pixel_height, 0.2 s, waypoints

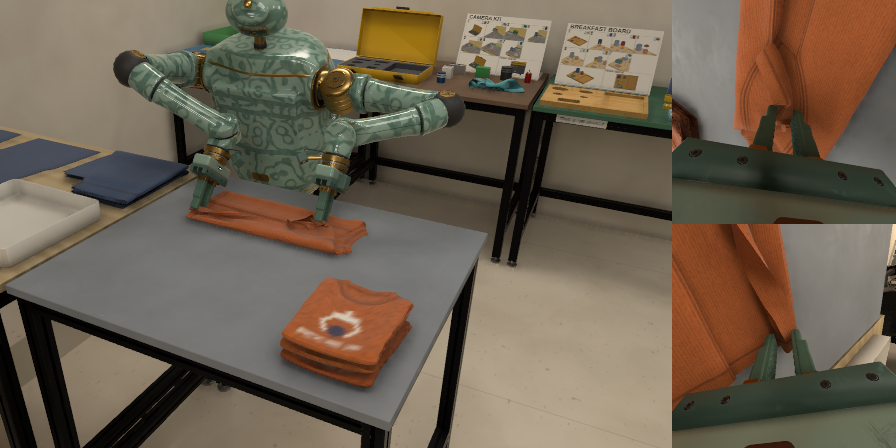R -331 660 1374, -26 77 -58, -32 -64 -70, 20. L -18 652 1309, -22 85 -48, 35 53 77, 20. Base. Camera 686, 1 45 89, 100 -3 0

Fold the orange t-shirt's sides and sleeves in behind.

R198202032501500501511 L320214040502500499508 B500500499
